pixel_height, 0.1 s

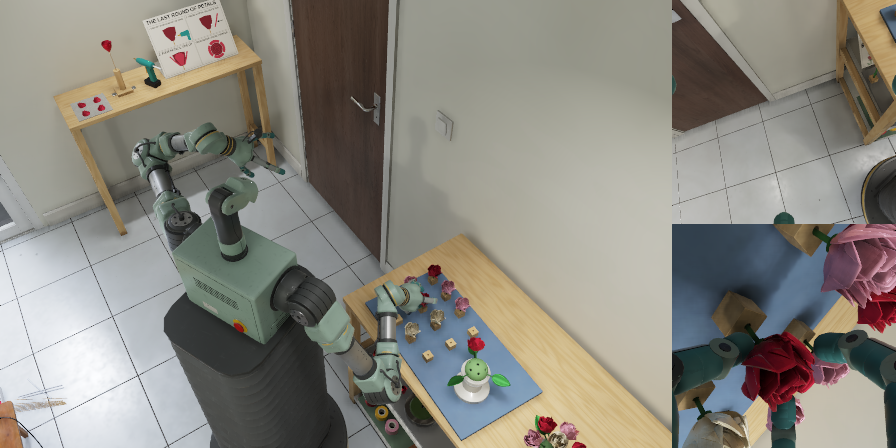R 239 1627 1125, 56 71 43, 56 -71 44, 45, tips 0 -31 147, 26 15 146, -27 15 146. L -261 1216 1379, 63 69 36, 60 -13 -79, 142, tips 0 82 147, 71 -41 147, -71 -41 147. Base. Camera 1708, -3 74 67, 100 4 0

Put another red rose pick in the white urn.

R424293108500500500497t500501500i499499500m502499499 L266159493500500500500 B500500500
